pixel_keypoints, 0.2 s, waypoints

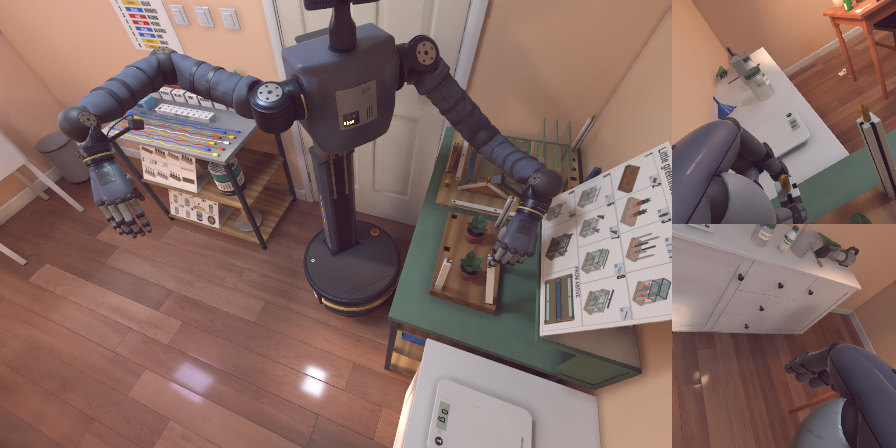R -471 -28 774, 8 61 79, 44 69 -58, 96, tips 15 -12 123, 21 106 124, 4 106 125, -13 107 122, -28 104 102. L 403 96 818, -21 71 67, 42 -55 72, 5, tips 17 -32 124, 17 -59 125, 7 -45 63, -10 -43 56, -22 -42 51. Base. Camera 913, -8 -61 -79

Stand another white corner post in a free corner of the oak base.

R276428500t500500500i500500500r500500500 L681504502653549499653555506t502482494i502516494m500500501r500500500l500500500 B500500500
